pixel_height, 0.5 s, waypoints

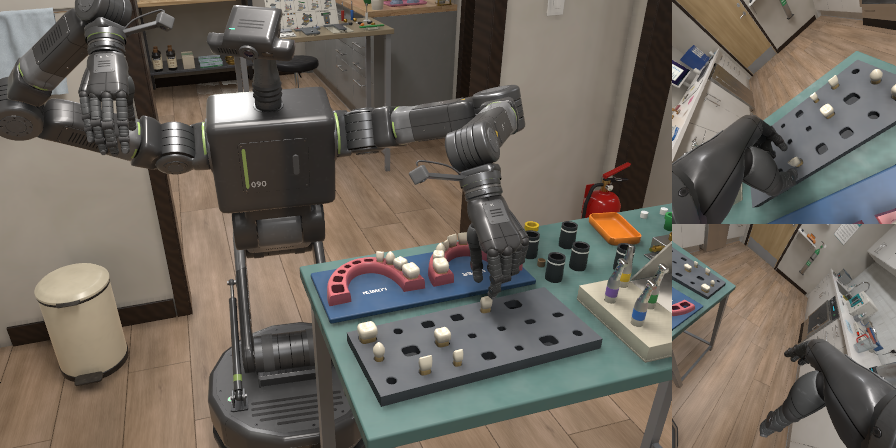R -373 330 971, 0 100 0, 15 0 -99, 96, tips 15 -12 123, 21 106 124, 4 106 125, -13 107 122, -28 104 102. L 222 544 801, -1 100 1, -28 -1 96, 18, tips 15 -24 124, 15 -70 126, 7 -44 74, -10 -41 66, -21 -39 60. Base. Camera 617, -2 47 88, 100 4 0

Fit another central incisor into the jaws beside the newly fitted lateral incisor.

R125134286t500500500 L487285069499499500501t500500500i500500500m500500500r500500498l500500500 B500500500
